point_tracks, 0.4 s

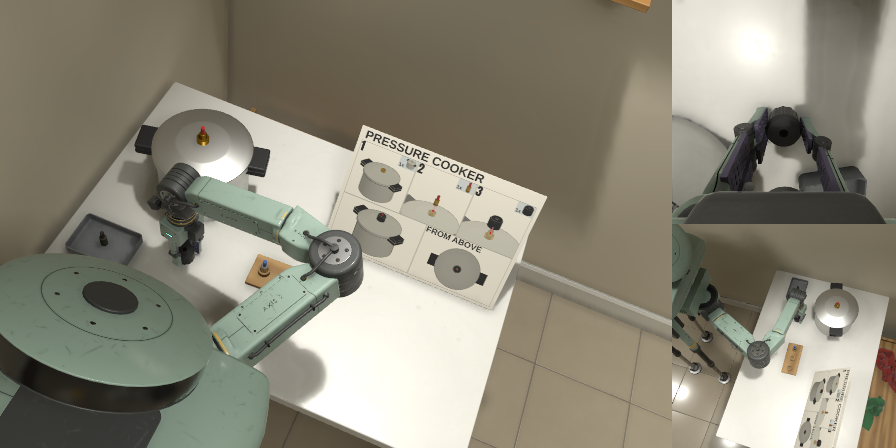R -337 61 1611, -13 55 83, -55 66 -52, 40. Base. Camera 2185, 13 -55 -83
0: (181.3, 220.5, 1.512)
1: (192.5, 241.1, 1.627)
2: (174.7, 259.4, 1.595)
base: (0.000, 0.000, 0.000)

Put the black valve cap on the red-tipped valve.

0: (181.3, 220.5, 1.512)
1: (191.1, 242.6, 1.624)
2: (176.2, 258.0, 1.598)
